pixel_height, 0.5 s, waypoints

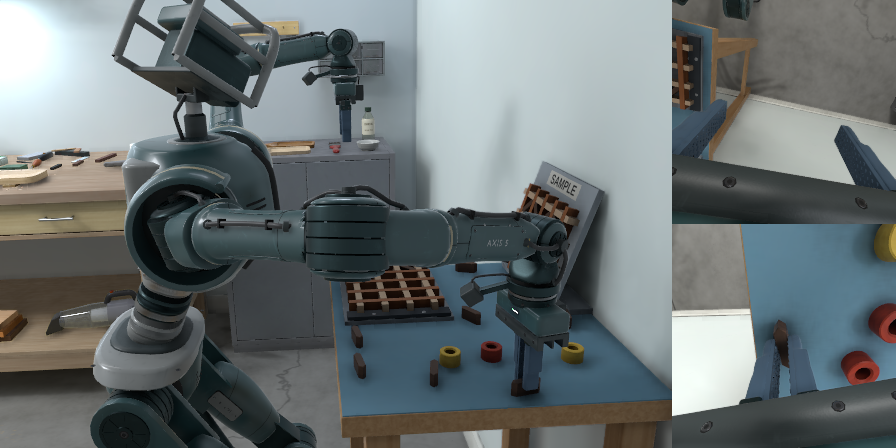R 256 464 743, 0 100 0, -24 0 97, 11. L 16 210 1430, 0 100 0, -4 0 100, 110. Base. Camera 491, -1 29 96, 100 3 0

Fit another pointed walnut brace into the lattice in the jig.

R504322086502488499490 L344132280 B500500500
